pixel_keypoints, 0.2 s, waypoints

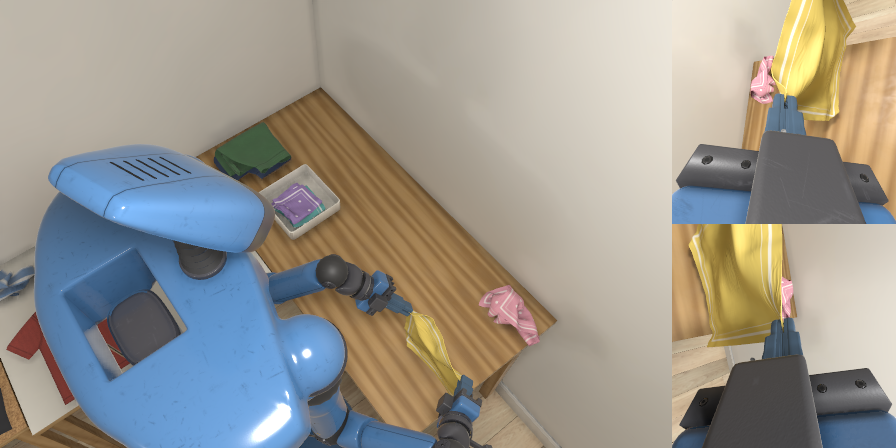R 294 363 1289, 33 -42 85, 44 -72 -53, 2. L 171 207 1389, 81 44 39, -58 72 38, 2. Base. Camera 2378, -5 -52 -85

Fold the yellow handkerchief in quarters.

R619792500625739499629733501 L530595500564629501572617499 B500500500
